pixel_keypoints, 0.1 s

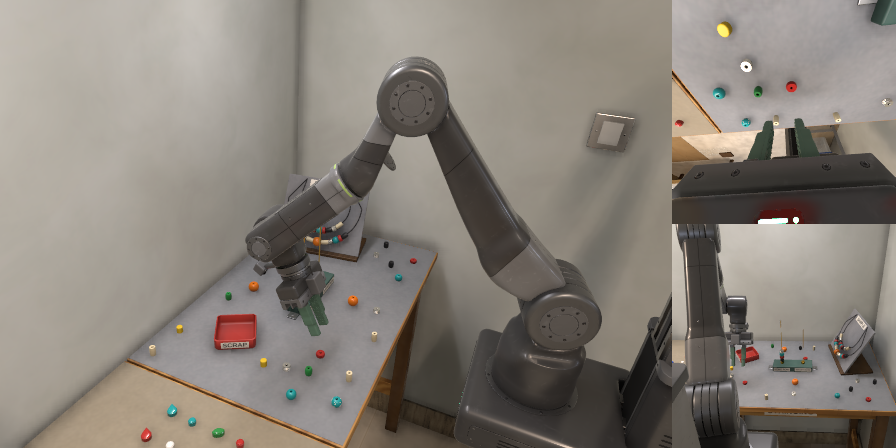R -36 207 996, 34 90 29, 40 -41 82, 28. Base. Camera 748, 5 -88 -47

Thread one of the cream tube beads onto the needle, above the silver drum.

R479597478494683478503662478 B500500500
